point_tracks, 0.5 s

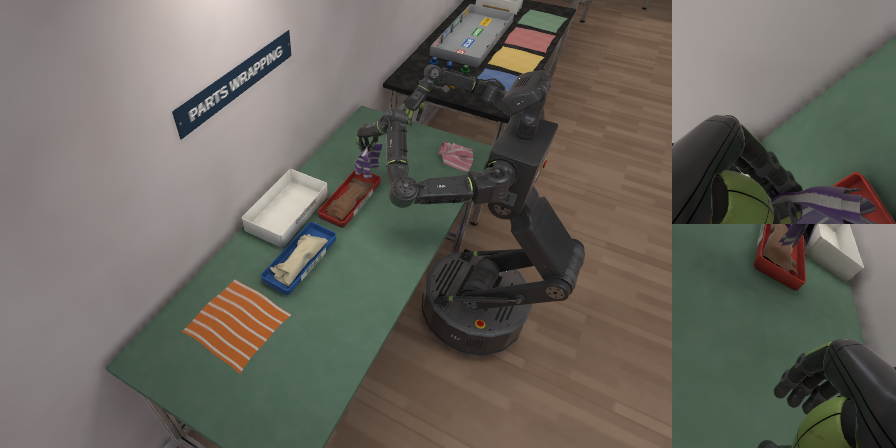R 358 -475 2212, 1 68 73, -77 47 -43, 38, tips 15 20 124, 21 74 126, 4 73 125, -13 73 121, -28 75 109. L 126 -313 1937, -6 65 75, 84 43 -31, 0, tips 12 -35 125, 20 -49 125, 4 -49 125, -13 -47 122, -28 -49 110. Base. Camera 1407, -1 -69 -73
0: (415.7, 96.7, 2.124)
1: (417.2, 117.1, 2.224)
2: (408.4, 122.0, 2.199)
3: (0.015, 0.020, 0.124)
4: (0.021, 0.074, 0.126)
5: (0.004, 0.073, 0.125)
6: (-0.013, 0.073, 0.121)
7: (-0.028, 0.075, 0.109)
10: (369.7, 121.0, 1.846)
11: (368.5, 146.2, 1.934)
12: (364.2, 144.3, 1.940)
13: (0.012, -0.035, 0.125)
14: (0.020, -0.049, 0.125)
15: (0.004, -0.049, 0.125)
16: (-0.013, -0.047, 0.122)
17: (-0.028, -0.049, 0.110)
base: (0.000, 0.000, 0.000)

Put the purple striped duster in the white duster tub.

0: (415.7, 96.7, 2.123)
1: (417.2, 117.1, 2.223)
2: (408.4, 122.0, 2.198)
4: (0.021, 0.073, 0.126)
5: (0.004, 0.074, 0.125)
7: (-0.027, 0.075, 0.109)
10: (369.7, 121.1, 1.846)
11: (368.5, 146.3, 1.933)
12: (364.2, 144.4, 1.939)
13: (0.017, -0.057, 0.117)
14: (0.020, -0.038, 0.121)
15: (0.004, -0.046, 0.123)
16: (-0.013, -0.048, 0.122)
base: (-0.001, 0.065, 0.000)
